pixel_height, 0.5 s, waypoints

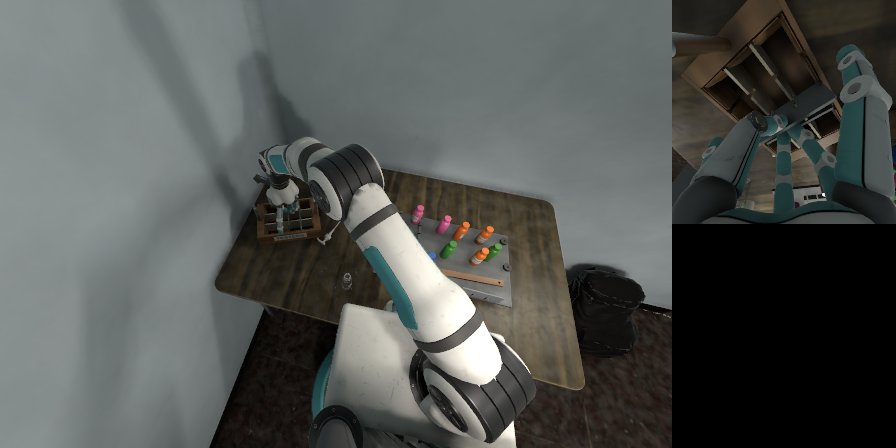R -175 823 558, 0 100 0, 99 0 16, 2, tips 0 -6 145, 90 -29 145, 6 8 147, -6 8 148, -89 -29 145. Base. Camera 923, 0 86 52, 100 0 0

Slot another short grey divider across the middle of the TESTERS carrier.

R286211089505500501498t499513492i500500500m490487490r508491494l500500500 B500500500
